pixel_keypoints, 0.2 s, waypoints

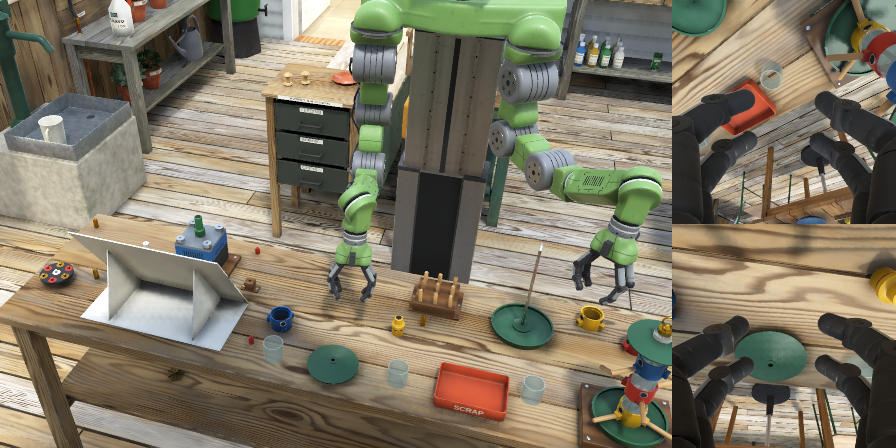R 40 179 1711, -5 91 41, 99 10 -9, 50, tips 18 -33 146, 18 33 147, -18 33 146, -18 -33 146. L 580 147 1459, -17 87 46, 62 46 -64, 44, tips 18 30 146, 18 -30 147, -18 -29 146, -18 30 147. Base. Camera 1270, 1 -81 -58

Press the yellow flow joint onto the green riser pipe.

R539551498522611497551614499t500499500i500501500m500500500r500500500 L777528500771609499744585501t500500500i500500500m500500500r500500500
